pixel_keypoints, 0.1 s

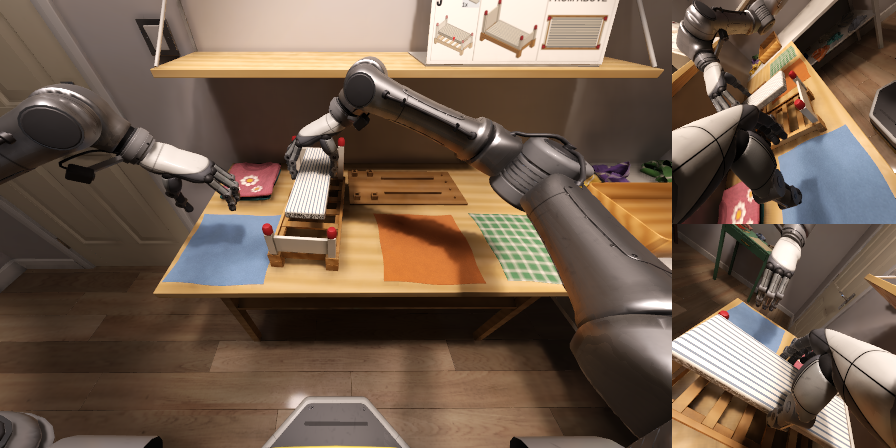R -54 -130 574, -2 70 72, -100 -8 5, 81, tips 11 5 134, 29 102 136, 10 103 135, -12 118 128. L -282 -41 501, -2 61 79, -98 15 -14, 77, tips 11 -4 134, 25 -97 135, 7 -97 135, -11 -98 131. Base. Head 0 45. Camera 1276, 0 -70 -71

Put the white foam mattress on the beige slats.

R473361525492431524459427522t488527498i499486501m499491500r500499500 L344408502350478502393470497t500499500i500502500m500502500r500502500 B500500500
